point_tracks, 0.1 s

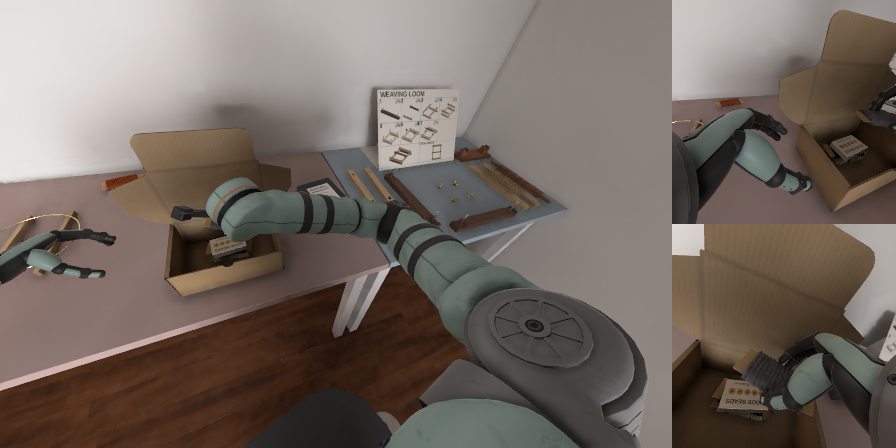R -231 -9 496, -50 52 69, 0 -80 60, 45, tips 13 10 104, 17 68 105, 3 68 105. L -432 58 415, 63 27 73, 37 71 -59, 64, tips 12 -1 104, 18 -77 106, 3 -78 105. Base. Camera 531, 11 -67 -73
0: (241.9, 184.1, 0.412)
1: (226.3, 231.0, 0.476)
2: (234.6, 207.7, 0.515)
3: (0.013, 0.010, 0.104)
4: (0.017, 0.068, 0.105)
5: (0.003, 0.068, 0.105)
10: (-12.4, 240.1, 0.328)
11: (95.4, 273.7, 0.390)
12: (106.7, 237.2, 0.440)
13: (0.012, -0.001, 0.104)
14: (0.018, -0.077, 0.106)
15: (0.003, -0.078, 0.105)
base: (0.000, 0.000, 0.000)

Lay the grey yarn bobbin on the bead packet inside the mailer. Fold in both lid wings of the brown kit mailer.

0: (226.9, 188.4, 0.412)
1: (215.5, 232.6, 0.480)
2: (222.2, 214.3, 0.510)
3: (0.014, 0.023, 0.102)
4: (0.018, 0.060, 0.104)
5: (0.003, 0.062, 0.104)
10: (-12.8, 240.2, 0.327)
11: (95.1, 273.9, 0.389)
12: (106.5, 237.2, 0.440)
13: (0.013, -0.001, 0.104)
